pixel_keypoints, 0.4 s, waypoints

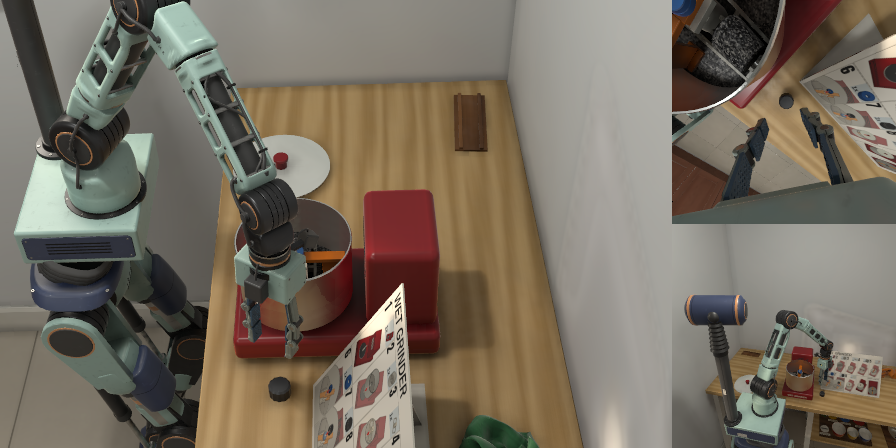R -103 184 1673, -2 75 66, 87 34 -36, 58. Base. Camera 1453, -3 -71 -71

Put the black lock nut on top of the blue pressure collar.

R438670544424722545463749545 B500500500
